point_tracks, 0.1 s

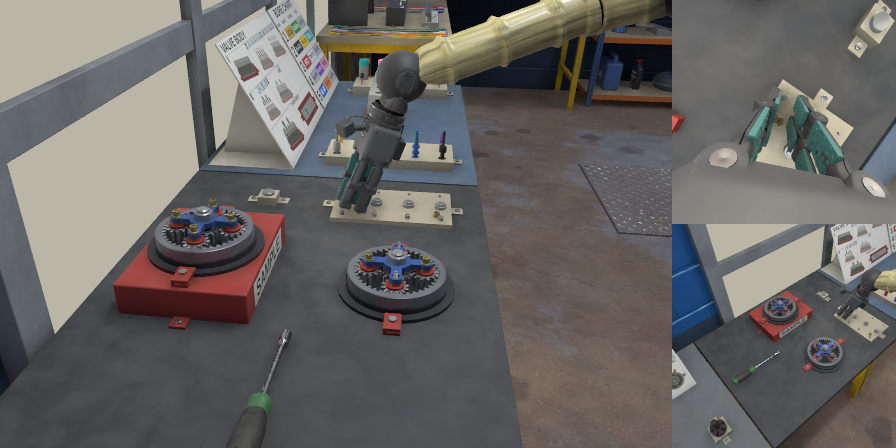R 32 -49 1084, -34 85 39, -16 -47 87, 20. Base. Camera 509, 0 -88 -47
0: (376.7, 136.5, 1.037)
1: (354.5, 201.1, 1.067)
2: (350.4, 191.8, 1.102)
base: (0.000, 0.000, 0.000)

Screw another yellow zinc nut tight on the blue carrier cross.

0: (376.9, 139.2, 1.039)
1: (354.7, 203.7, 1.068)
2: (350.5, 194.3, 1.103)
